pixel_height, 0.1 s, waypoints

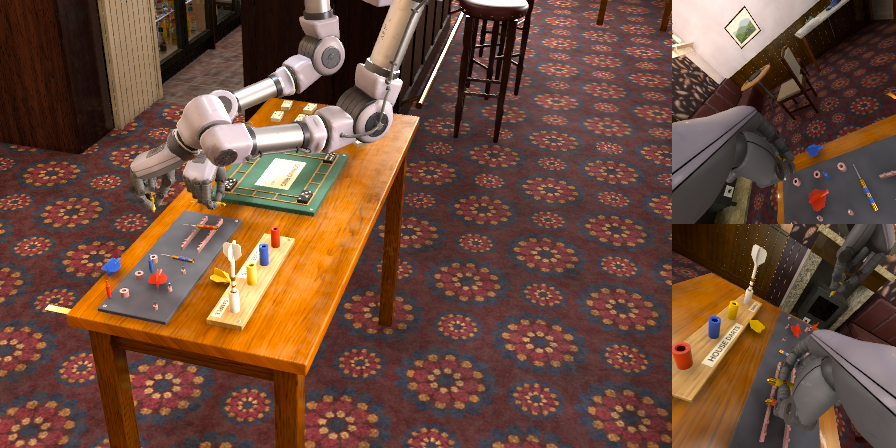R -252 865 1477, 12 99 -4, -41 1 -91, 0, tips 15 36 108, 22 54 110, 5 44 67, -12 41 59, -27 39 54. L -344 752 1305, -10 100 0, 99 10 -5, 0, tips 16 -40 124, 21 -53 125, 5 -53 125, -12 -43 56, -28 -40 51. Base. Camera 940, 1 52 85, 100 -2 0

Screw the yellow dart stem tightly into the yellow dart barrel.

R214205075t501502499i500497498m500500499r500500500l500500500 L152199187t500493498i500503499m500506497r500500500l500501500 B519562641
